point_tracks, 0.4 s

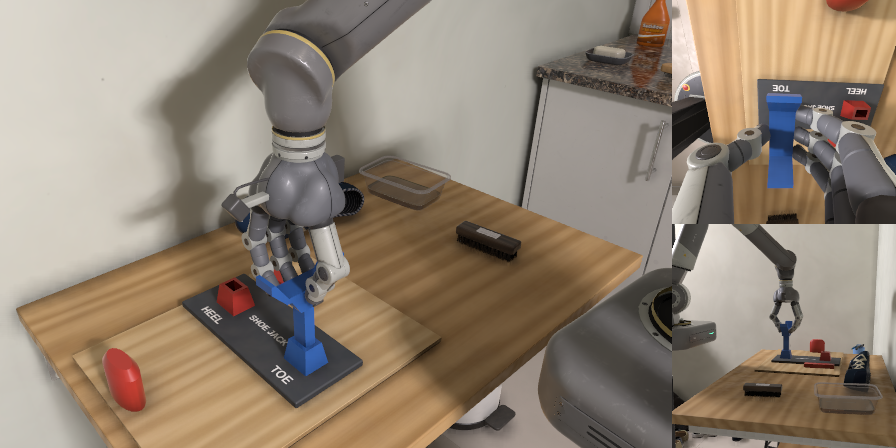R -45 69 758, -2 86 51, -66 -39 64, 26, tips 0 -29 175, 30 21 178, 0 21 178, -30 21 178. Base. Camera 588, -1 -87 -49
0: (298.5, 194.0, 0.697)
1: (311.1, 285.9, 0.743)
2: (288.4, 269.4, 0.773)
3: (0.000, -0.029, 0.175)
4: (0.030, 0.021, 0.178)
5: (0.000, 0.021, 0.178)
6: (-0.030, 0.021, 0.178)
base: (0.000, 0.000, 0.000)

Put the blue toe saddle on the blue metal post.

0: (298.6, 196.4, 0.699)
1: (312.9, 289.2, 0.743)
2: (286.9, 270.2, 0.777)
3: (0.000, -0.033, 0.176)
4: (0.030, 0.025, 0.178)
5: (0.000, 0.025, 0.178)
6: (-0.030, 0.025, 0.178)
